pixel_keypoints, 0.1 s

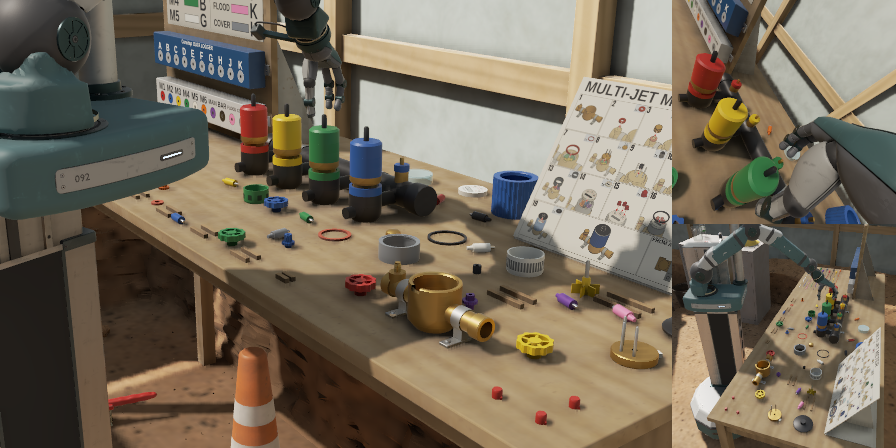R -26 -220 1645, 0 95 32, 47 -28 84, 70, tips 14 4 124, 24 90 125, 6 89 125. Base. Camera 504, 1 -95 -32

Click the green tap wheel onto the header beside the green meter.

R471215472460320473483309471t501501500i500497500m501497500 B500500500
